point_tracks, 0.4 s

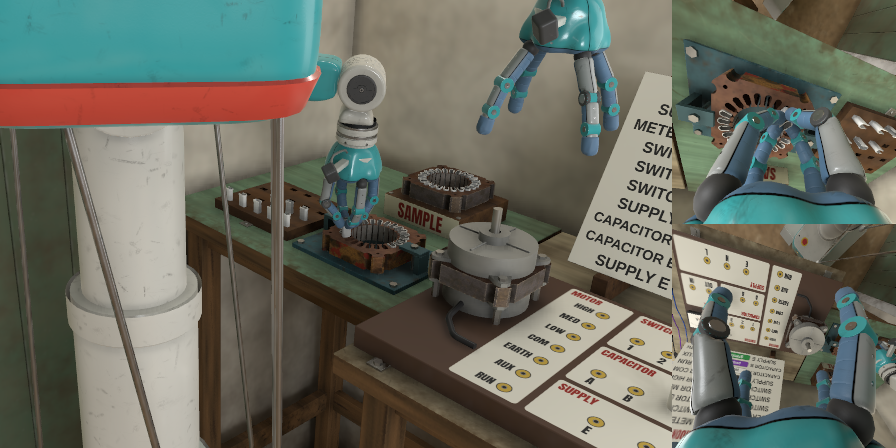R 219 -104 806, -6 92 40, -28 -40 87, 126, tips 0 -73 123, 72 0 123, 0 72 123, -72 0 123. L 18 -6 1195, -9 90 43, -93 8 -36, 7, tips 0 11 123, 5 0 122, 0 -10 123, -9 0 123. Base. Camera 534, 6 -92 -40
0: (569.8, 0.3, 0.758)
1: (589.0, 143.0, 0.742)
2: (514.5, 102.1, 0.870)
3: (0.000, -0.073, 0.123)
4: (0.072, 0.000, 0.123)
5: (0.000, 0.072, 0.123)
6: (-0.072, 0.000, 0.123)
10: (354.6, 144.7, 1.143)
11: (338.4, 219.8, 1.190)
12: (355.1, 218.3, 1.200)
13: (0.000, 0.011, 0.123)
14: (0.005, 0.000, 0.122)
15: (0.000, -0.010, 0.123)
16: (-0.009, 0.000, 0.123)
base: (0.000, 0.000, 0.000)

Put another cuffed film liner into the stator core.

0: (569.3, 0.1, 0.758)
1: (588.5, 142.8, 0.742)
2: (514.1, 101.9, 0.869)
10: (351.8, 156.6, 1.150)
11: (338.2, 230.6, 1.198)
12: (350.3, 229.5, 1.205)
13: (0.001, -0.010, 0.110)
14: (-0.019, 0.000, 0.104)
15: (0.002, 0.020, 0.100)
16: (0.020, 0.000, 0.100)
